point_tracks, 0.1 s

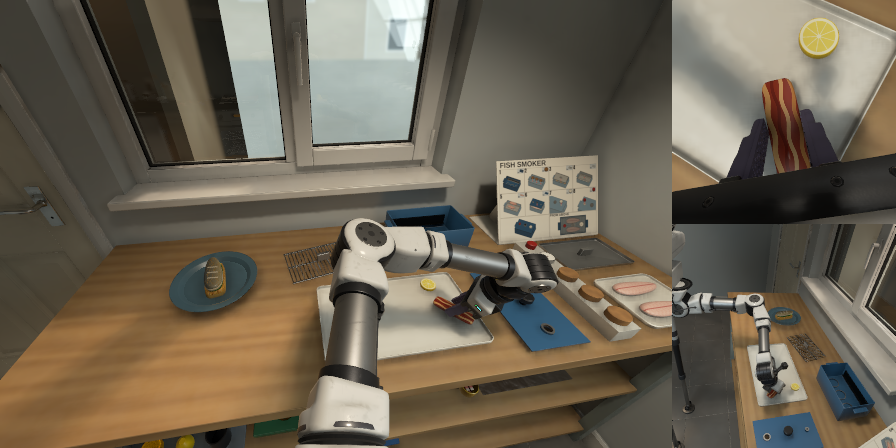R 312 217 693, -36 54 76, 66 -43 62, 35. Base. Camera 607, 0 -83 -56
0: (489.9, 289.8, 0.602)
1: (449.0, 312.1, 0.676)
2: (457.0, 299.1, 0.710)
base: (0.000, 0.000, 0.000)

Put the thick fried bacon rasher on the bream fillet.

0: (479.9, 278.9, 0.588)
1: (439.3, 302.0, 0.665)
2: (448.2, 290.0, 0.697)
